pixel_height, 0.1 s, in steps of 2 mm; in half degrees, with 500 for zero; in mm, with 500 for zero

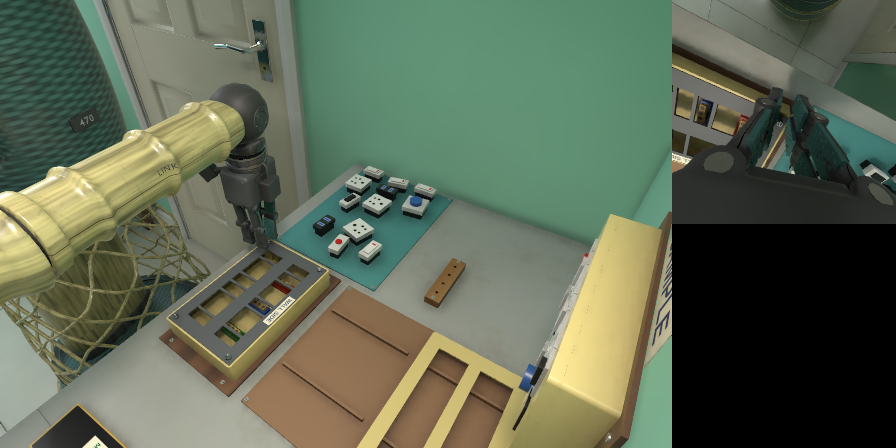R -158 480 560, -3 100 1, 46 0 89, 16. Camera 1321, -2 64 77, 100 4 0

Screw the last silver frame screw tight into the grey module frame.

R258234420500450500500
